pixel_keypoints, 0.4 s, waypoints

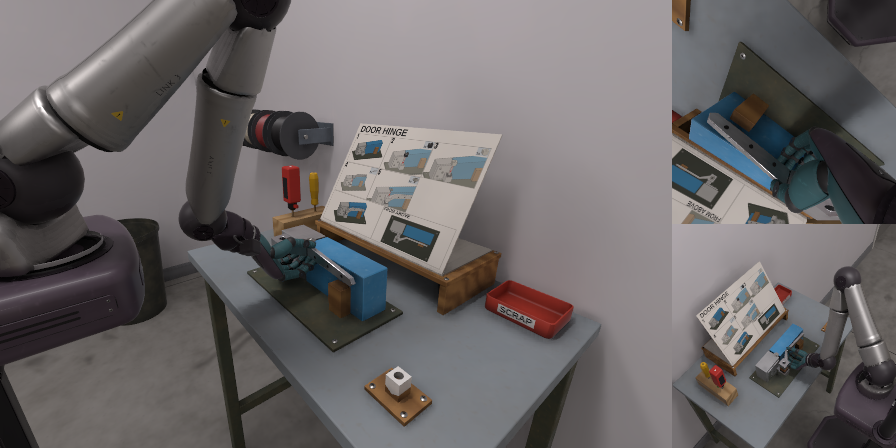R -55 62 719, 79 -19 58, -2 94 33, 21, tips 16 30 124, 21 66 126, 4 66 125, -13 65 122, -28 65 110. Base. Camera 416, -1 -94 -35

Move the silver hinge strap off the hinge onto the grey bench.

R420543484472514488472532482t502527490i500483495m500491497r500495499l500499500 B500500500
